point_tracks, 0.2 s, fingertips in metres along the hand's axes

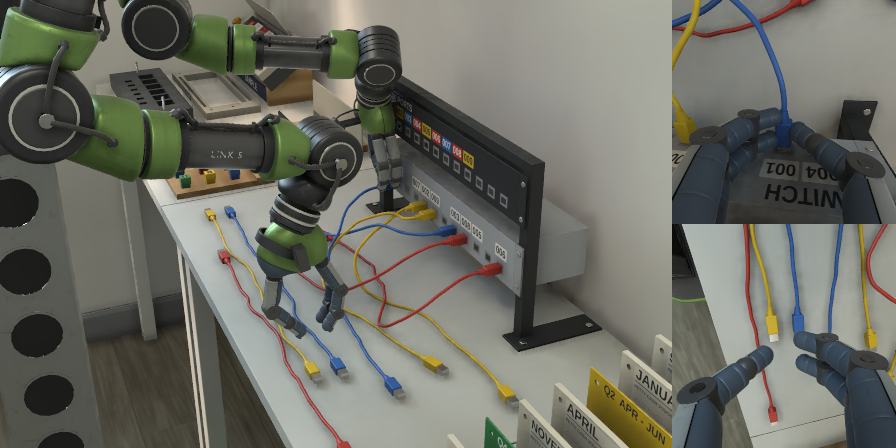R -32 128 1211, 21 86 47, 91 -34 23, 18, tips 0 -18 145, 12 17 147, -12 17 147. L 86 -77 1596, 16 93 34, -25 -29 92, 7, tips 0 13 144, 12 -11 146, -12 -12 147. Base. Camera 1527, -3 -90 -43
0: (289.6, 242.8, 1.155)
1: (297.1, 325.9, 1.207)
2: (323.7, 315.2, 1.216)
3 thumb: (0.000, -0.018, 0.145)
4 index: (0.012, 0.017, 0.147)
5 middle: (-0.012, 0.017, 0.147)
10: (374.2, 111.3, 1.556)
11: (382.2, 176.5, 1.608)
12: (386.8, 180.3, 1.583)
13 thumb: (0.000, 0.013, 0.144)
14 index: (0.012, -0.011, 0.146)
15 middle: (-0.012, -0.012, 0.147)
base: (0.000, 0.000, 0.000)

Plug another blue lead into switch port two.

0: (289.3, 242.8, 1.155)
1: (296.8, 325.9, 1.207)
2: (323.5, 315.2, 1.216)
3 thumb: (0.000, -0.018, 0.146)
5 middle: (-0.012, 0.018, 0.147)
10: (381.0, 109.8, 1.559)
11: (389.7, 175.3, 1.609)
12: (393.2, 178.1, 1.590)
13 thumb: (0.000, -0.005, 0.136)
14 index: (0.012, 0.004, 0.140)
15 middle: (-0.012, 0.005, 0.140)
